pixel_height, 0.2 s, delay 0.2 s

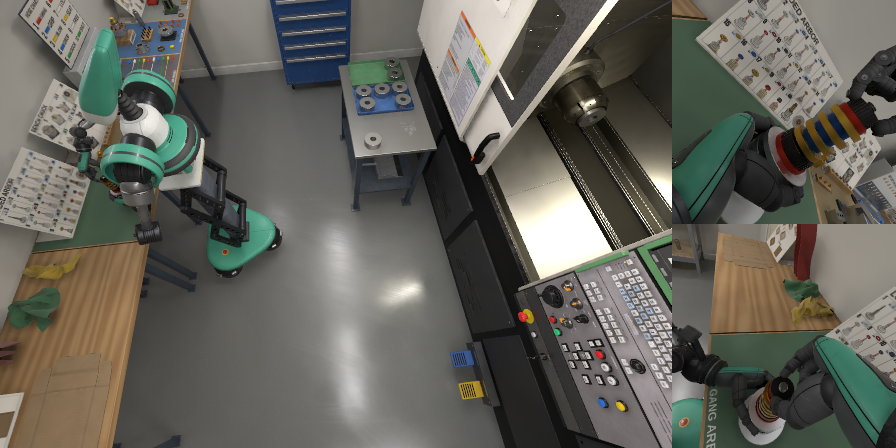R -1202 1154 818, 31 94 -16, -45 0 -89, 15, tips 14 26 124, 15 68 125, 7 45 63, -10 43 56, -22 42 50. L -1206 1275 831, -42 3 91, 90 -8 42, 61, tips 15 -12 124, 21 -88 125, 4 -89 125, -13 -92 121, -28 -91 108. Base. Camera 1361, -2 90 43, 100 2 0

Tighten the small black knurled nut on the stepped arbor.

R102176207500509500485t510529489i506469487m500500500r499499501l501499501 L119187086500499499485t506467493i500519499m500508499r498506500l501500500 B500500500
